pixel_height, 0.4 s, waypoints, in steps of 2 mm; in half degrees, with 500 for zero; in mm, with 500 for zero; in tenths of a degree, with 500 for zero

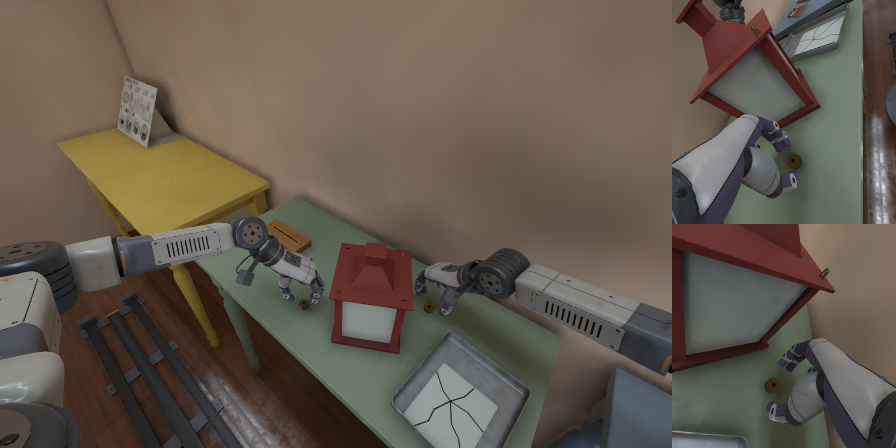R 234 584 433, 0 100 0, -48 0 88, 55, tips 15 12 124, 24 82 126, 6 82 125, -10 40 66, -22 39 59. L -84 584 443, 0 100 0, -100 0 2, 37, tips 15 -21 124, 24 -73 125, 6 -73 125, -10 -41 66, -21 -40 59. Base. Camera 1408, 0 62 78, 100 0 0

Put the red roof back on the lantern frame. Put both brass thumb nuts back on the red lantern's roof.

R429305401499500500488t500506500i500493500m500493500r500500499l501500500 L302302401500500500501t500501501i500499500m500499500r500500500l500500500 B500500500
